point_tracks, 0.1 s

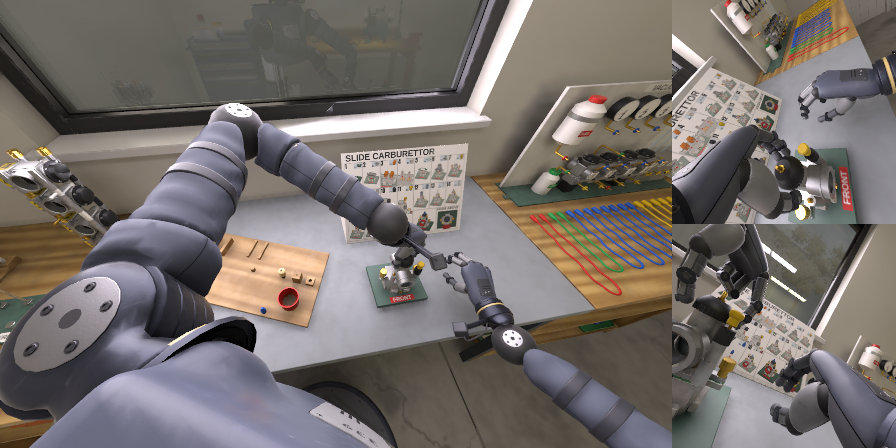R 317 128 637, -16 -5 99, 5 -100 -4, 23, tips 15 28 124, 24 66 125, 6 66 126, -10 40 66, -21 39 60. L 179 88 583, 0 67 74, -75 49 -45, 48, tips 15 -14 124, 24 -77 125, 6 -78 125, -10 -42 56, -22 -42 51. Base. Head 32 48. Camera 632, 0 -67 -74
0: (480.3, 280.6, 0.519)
1: (445.9, 275.3, 0.638)
2: (447.0, 260.4, 0.636)
3: (0.015, 0.028, 0.124)
4: (0.024, 0.066, 0.125)
5: (0.006, 0.066, 0.126)
6: (-0.010, 0.040, 0.066)
7: (-0.021, 0.039, 0.060)
10: (416.2, 226.1, 0.494)
11: (395.5, 264.2, 0.567)
12: (411.6, 249.7, 0.598)
13: (0.015, -0.014, 0.124)
14: (0.024, -0.077, 0.125)
15: (0.006, -0.078, 0.125)
16: (-0.010, -0.042, 0.056)
17: (-0.022, -0.042, 0.051)
base: (0.000, 0.000, 0.000)
head: (0.566, 0.838)

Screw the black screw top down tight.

0: (480.5, 280.8, 0.519)
1: (446.1, 275.4, 0.638)
2: (447.3, 260.5, 0.636)
3: (0.014, 0.028, 0.124)
4: (0.023, 0.066, 0.125)
5: (0.005, 0.066, 0.126)
7: (-0.022, 0.039, 0.060)
10: (416.9, 226.8, 0.493)
11: (401.2, 267.5, 0.562)
12: (407.2, 247.2, 0.603)
13: (0.015, -0.015, 0.124)
14: (0.024, -0.078, 0.125)
16: (-0.010, -0.040, 0.061)
17: (-0.021, -0.040, 0.054)
